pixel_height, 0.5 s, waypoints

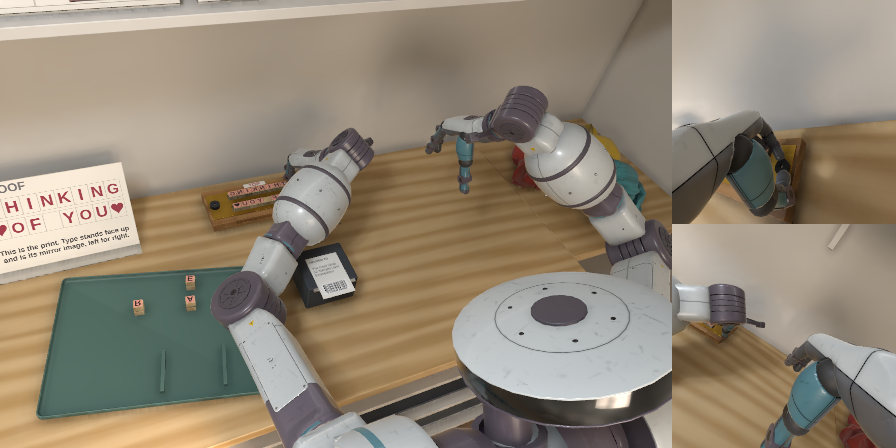R 356 772 949, 0 100 0, -39 0 92, 119, tips 21 -14 152, 30 130 154, 6 130 155. L 30 990 1066, -6 100 4, 85 7 -52, 8, tips 24 -38 134, 26 -78 136, 9 -55 92. Base. Camera 1018, 9 72 69, 99 -12 0

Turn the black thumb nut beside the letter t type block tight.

R447165245500500500500i500500500m500500500 L302187027500500500492t502484490i504519489m500500493 B500500500
